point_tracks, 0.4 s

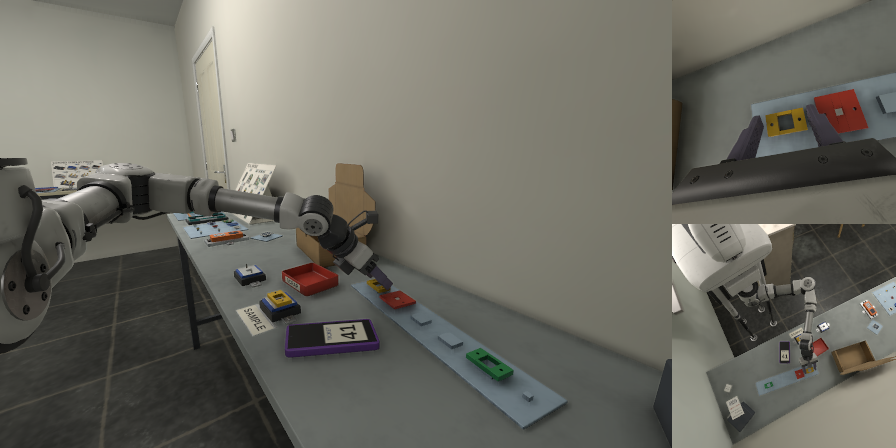R 98 126 707, 62 64 45, 43 21 -88, 61. Camera 328, -2 -97 -24
0: (345.9, 245.6, 0.653)
1: (367.9, 270.6, 0.743)
2: (386.9, 283.1, 0.671)

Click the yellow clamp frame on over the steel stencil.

0: (346.2, 248.8, 0.655)
1: (368.1, 273.3, 0.744)
2: (387.1, 286.1, 0.673)
